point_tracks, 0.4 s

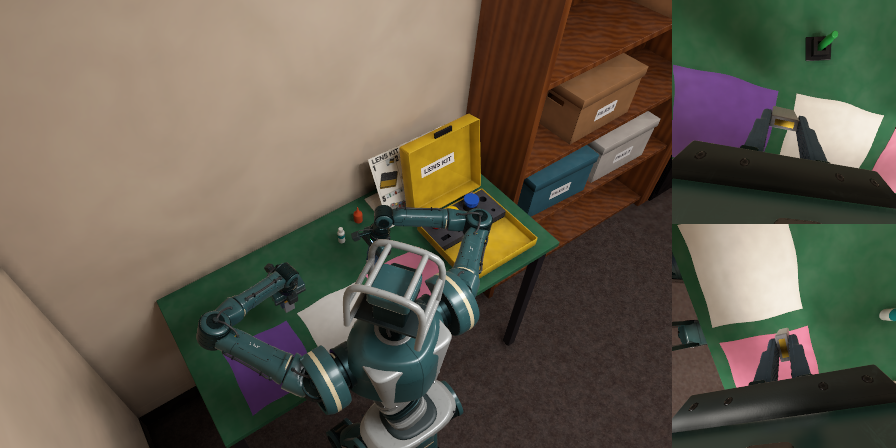R 124 127 1968, -15 72 67, -51 -64 57, 15. L -162 262 1897, -5 51 86, 85 -43 30, 35. Base. Camera 1764, -7 -64 -77
0: (377.3, 235.1, 1.887)
1: (373.3, 262.8, 1.958)
2: (367.8, 256.0, 1.978)
10: (286.1, 285.9, 1.794)
11: (294.2, 296.7, 1.906)
12: (279.9, 304.4, 1.889)
base: (0.000, 0.000, 0.000)

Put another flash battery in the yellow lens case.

0: (377.4, 235.0, 1.887)
1: (372.2, 261.3, 1.962)
2: (369.0, 257.4, 1.973)
10: (286.2, 285.9, 1.794)
11: (289.9, 299.0, 1.900)
12: (284.5, 301.9, 1.894)
base: (-0.001, -0.048, 0.000)
